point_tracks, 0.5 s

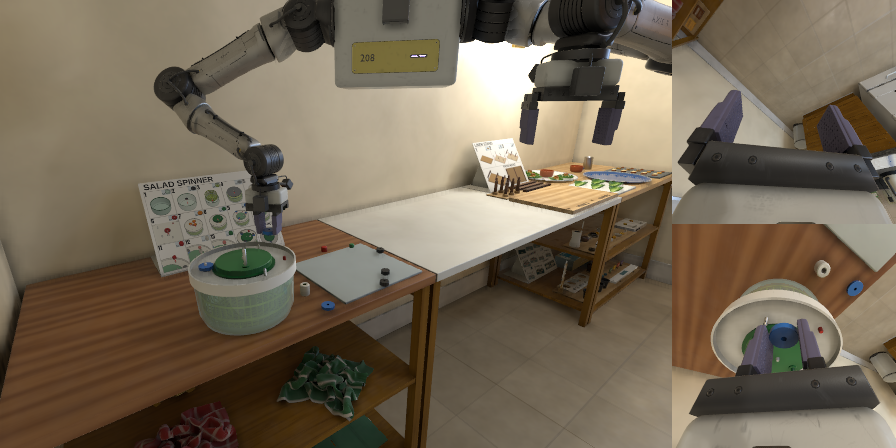R -172 10 924, 1 95 32, 97 6 -22, 33. L 347 -134 546, 1 95 32, 98 5 -17, 94. Base. Camera 498, -1 -95 -32
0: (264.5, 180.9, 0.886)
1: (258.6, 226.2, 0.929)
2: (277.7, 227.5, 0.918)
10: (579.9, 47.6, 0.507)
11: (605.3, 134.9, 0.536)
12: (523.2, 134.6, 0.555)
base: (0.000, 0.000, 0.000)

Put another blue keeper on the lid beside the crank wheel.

0: (251.7, 179.8, 0.884)
1: (252.3, 225.6, 0.925)
2: (259.6, 226.1, 0.920)
10: (580.1, 47.4, 0.507)
11: (605.7, 134.7, 0.536)
12: (523.6, 134.6, 0.555)
